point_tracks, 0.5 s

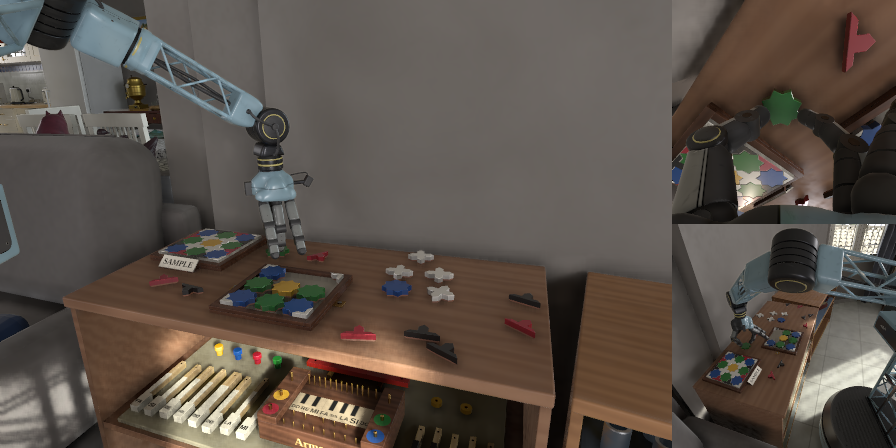R -147 38 1132, 4 95 31, 34 28 -90, 34, tips 0 -30 176, 30 125 157, 0 27 178, -30 124 157. Base. Camera 422, -4 -95 -31
0: (271.7, 191.2, 1.095)
1: (273.3, 235.1, 1.157)
2: (278.1, 241.9, 1.108)
3: (0.000, -0.030, 0.176)
4: (0.030, 0.125, 0.157)
5: (0.000, 0.027, 0.178)
6: (-0.030, 0.124, 0.157)
base: (0.000, 0.000, 0.000)

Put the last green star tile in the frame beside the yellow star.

0: (271.9, 193.7, 1.097)
1: (274.4, 238.7, 1.149)
2: (277.3, 242.8, 1.120)
3: (0.000, -0.022, 0.176)
4: (0.030, 0.124, 0.157)
5: (0.000, 0.023, 0.178)
6: (-0.030, 0.125, 0.157)
